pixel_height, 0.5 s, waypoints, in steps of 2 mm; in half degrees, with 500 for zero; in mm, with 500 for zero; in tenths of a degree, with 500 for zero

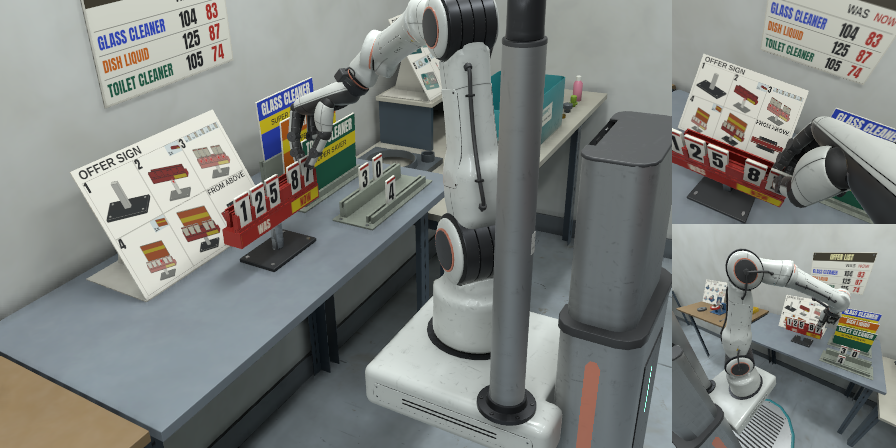R -109 601 1505, -23 95 -22, -80 -6 59, 0, tips 21 56 177, 33 77 178, 9 78 178, -14 60 80, -31 59 72. Base. Camera 1626, -3 46 89, 100 7 0

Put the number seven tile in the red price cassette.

R305159512500500500509t500495500i500505500m500505500r500500500l500499501 B500500500
